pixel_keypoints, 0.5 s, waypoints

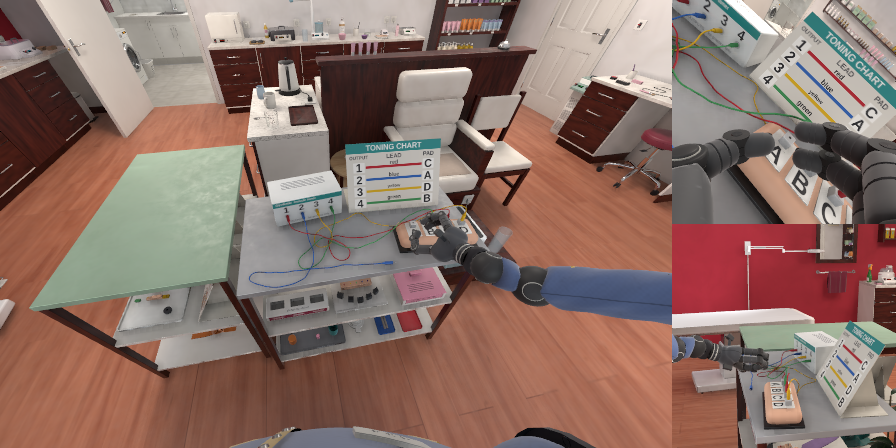R 283 13 850, -35 -36 87, 68 -74 -3, 18, tips 0 -21 159, 15 20 160, -15 20 160. Base. Camera 745, -1 -70 -71

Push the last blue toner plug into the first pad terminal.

R594512464571520479573507486i500501500m500500500 B500500500
